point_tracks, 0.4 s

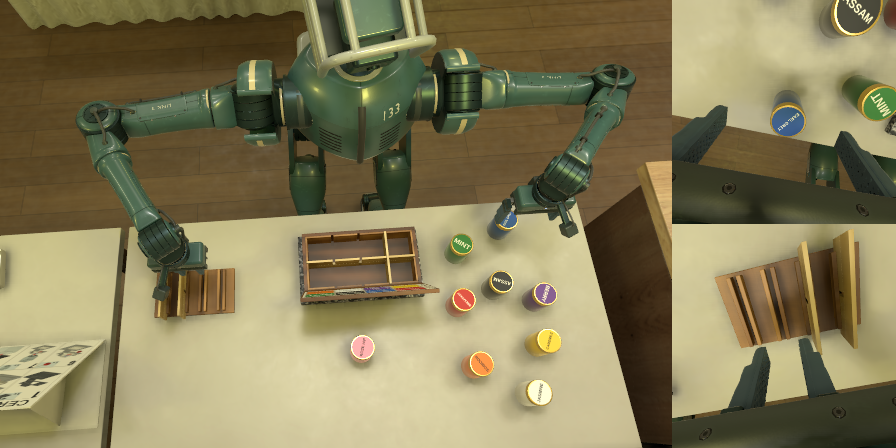R -326 103 1100, 1 35 94, -100 7 -2, 31. L 423 -17 1087, 0 36 93, -100 7 -2, 110. Base. Camera 1929, 0 -36 -93
0: (173.6, 253.0, 0.987)
1: (201.7, 267.9, 1.100)
2: (179.1, 269.5, 1.099)
10: (546.2, 193.0, 0.975)
11: (495.7, 217.2, 1.086)
12: (553.4, 213.4, 1.089)
base: (0.000, 0.000, 0.000)

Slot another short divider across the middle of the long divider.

0: (157.8, 258.7, 1.003)
1: (186.7, 272.9, 1.116)
2: (164.4, 274.4, 1.114)
10: (546.2, 193.0, 0.975)
11: (495.7, 217.2, 1.086)
12: (553.4, 213.4, 1.088)
